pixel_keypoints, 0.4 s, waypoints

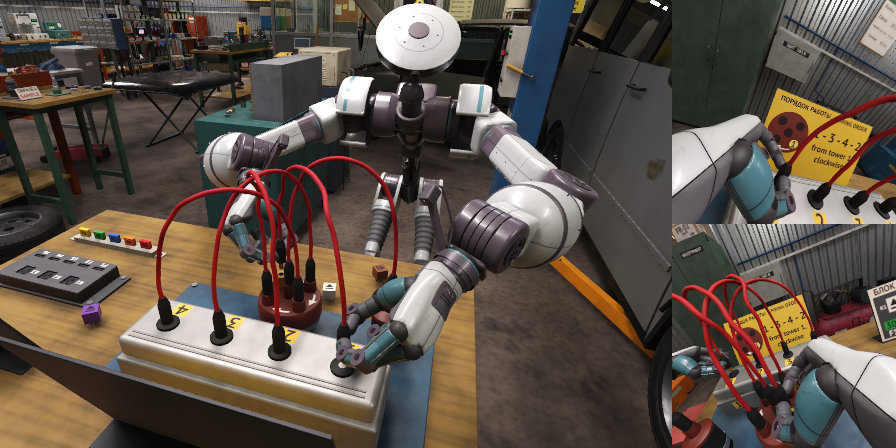R -104 65 706, 59 80 -12, -62 35 -70, 5, tips 25 36 134, 28 68 136, 9 56 78. L 6 157 511, -83 45 34, 9 -48 87, 5, tips 24 -38 133, 28 -71 135, 9 -56 78. Base. Camera 536, 2 -88 -47

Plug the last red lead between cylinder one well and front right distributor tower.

R405480507446554503438561508t502509495i501490494m500500500 L585631506505674502503691510t502493497i501508495m500500501 B500500500
